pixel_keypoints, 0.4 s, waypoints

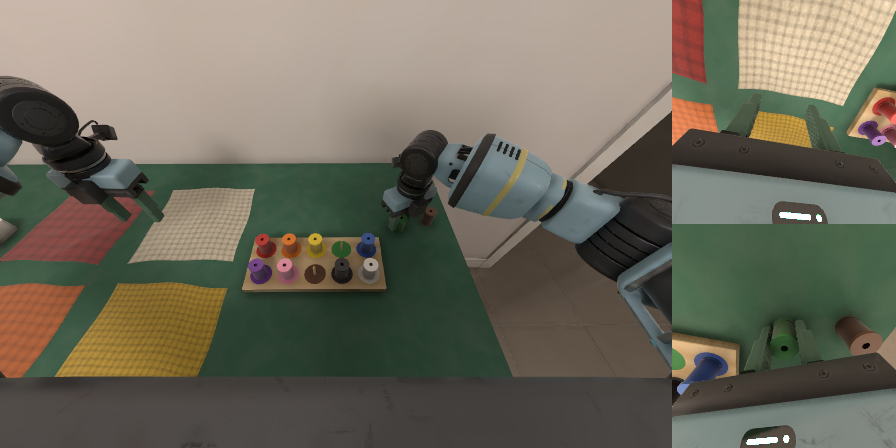R 164 -2 585, 0 61 79, 90 -35 27, 30. L -400 -19 457, -1 62 79, 100 3 -1, 59. Base. Head 0 52. Camera 478, 0 -62 -79

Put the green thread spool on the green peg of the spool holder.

R575441482556497487569489483 B500500500
